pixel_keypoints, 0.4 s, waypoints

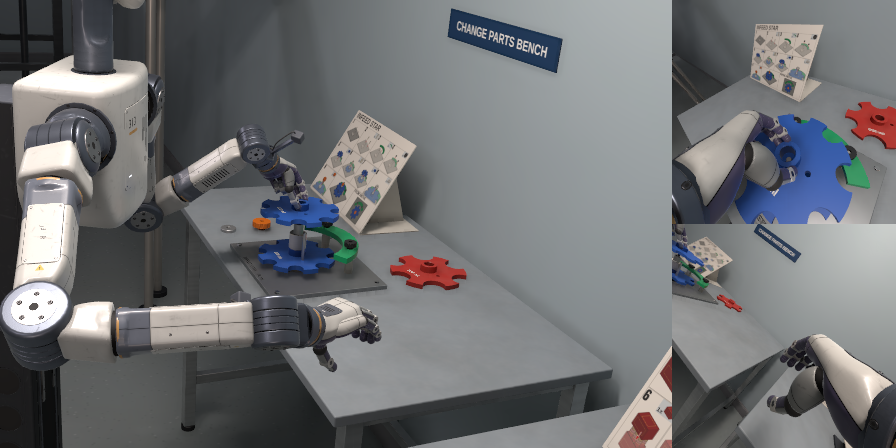R 14 202 1381, 25 70 67, 61 -66 45, 56, tips 15 11 125, 21 82 126, 4 82 125, -12 83 122, -27 85 109. L -91 -57 2124, 39 88 28, -13 35 -93, 36, tips 13 -20 124, 24 -71 125, 6 -72 125, -10 -43 56, -22 -42 51. Base. Camera 887, 8 -93 -35

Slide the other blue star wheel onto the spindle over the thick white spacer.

R488614501493710500521660500t500500500i500500500r500500500l500500499 L443417505461485508464477502t503474493i499515496m500511497r500500500l500500500 B500500500
